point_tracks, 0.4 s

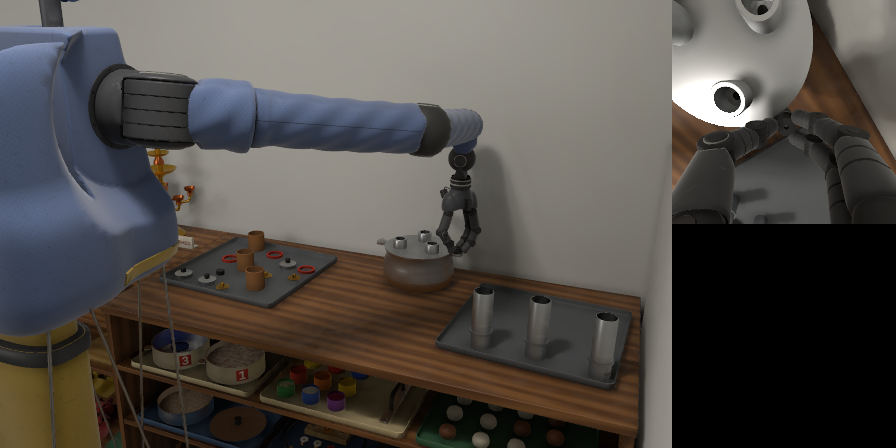R 359 63 1931, 1 95 33, 91 -14 39, 15, tips 0 -20 177, 15 19 178, -15 17 178. Base. Camera 823, -1 -95 -32
0: (458.3, 205.6, 1.891)
1: (451.2, 245.2, 1.924)
2: (461.2, 243.3, 1.937)
3: (0.000, -0.020, 0.177)
4: (0.015, 0.019, 0.178)
5: (-0.015, 0.017, 0.178)
base: (0.000, 0.000, 0.000)

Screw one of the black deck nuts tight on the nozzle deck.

0: (459.3, 204.4, 1.889)
1: (455.6, 245.7, 1.908)
2: (458.3, 240.6, 1.948)
3: (0.000, -0.024, 0.177)
4: (0.015, 0.023, 0.178)
5: (-0.015, 0.022, 0.178)
